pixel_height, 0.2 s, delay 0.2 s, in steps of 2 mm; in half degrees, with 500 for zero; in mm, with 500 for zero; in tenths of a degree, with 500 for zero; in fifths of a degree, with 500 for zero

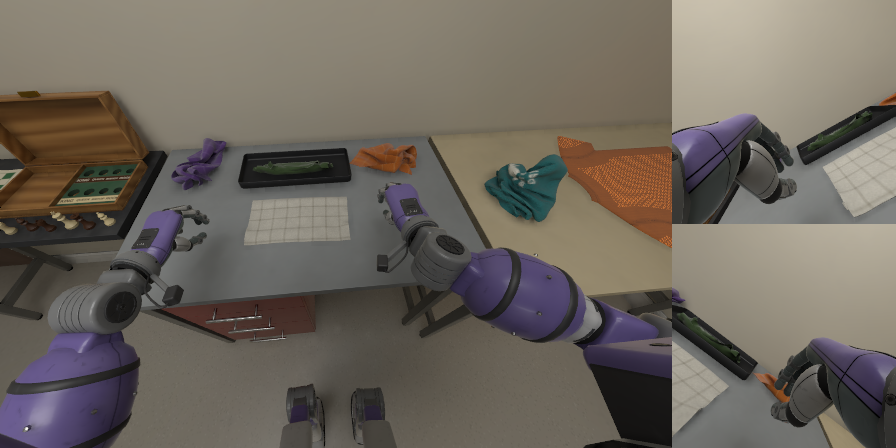R 121 418 347, -5 82 57, -14 -57 81, 16, tips 15 31 124, 24 63 125, 7 63 126, -10 40 66. L -304 419 282, 10 81 58, 7 58 -81, 16, tips 15 -31 124, 24 -62 125, 6 -63 125, -10 -40 66. Base. Head -5 55. Camera 1341, 0 82 58, 100 0 0

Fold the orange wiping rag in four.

R385205461500500500499t500500500i500500500r500500499 L200228461t500500501r500500500 B519473499
